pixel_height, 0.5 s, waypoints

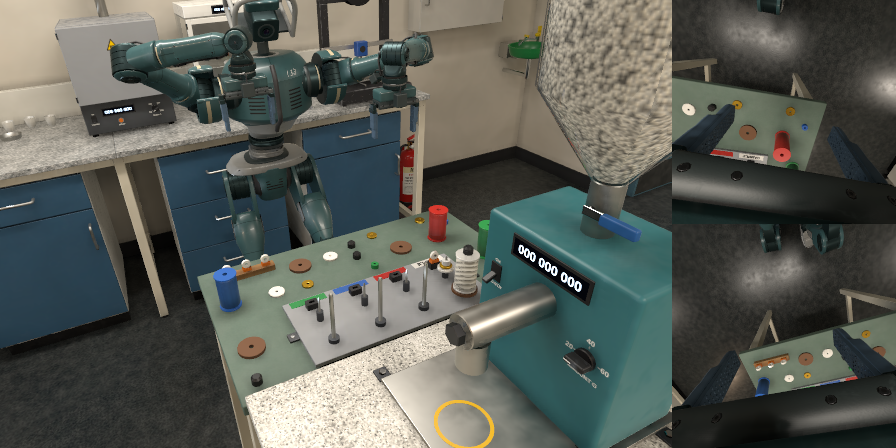R -249 382 1234, 0 100 0, 93 0 36, 110. L 142 446 1300, 0 100 0, 93 0 36, 110. Base. Camera 709, -3 50 87, 100 5 0

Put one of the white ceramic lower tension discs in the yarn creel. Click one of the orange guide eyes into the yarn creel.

R250122326500500500500 L393130261500500500500 B637471514
